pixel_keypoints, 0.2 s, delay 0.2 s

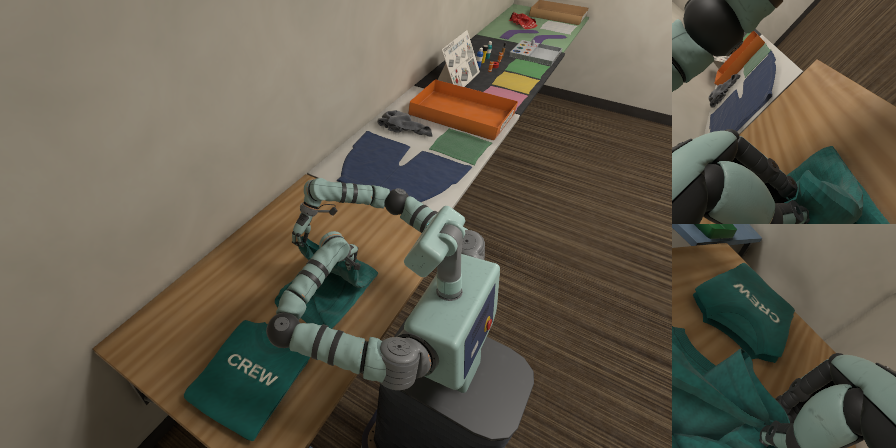R -119 68 1536, 1 73 68, -67 51 -54, 0, tips 13 32 105, 18 44 105, 5 45 105. L 49 140 1458, 0 73 68, -44 62 -66, 0, tips 12 -29 104, 18 -41 105, 3 -41 107. Base. Camera 1302, 0 -73 -68

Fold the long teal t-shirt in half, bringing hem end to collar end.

R465489501468525499466527503t504530484i498482490m500490495 L515522501513562501515556501t505471485i498519490m502513492 B500517500
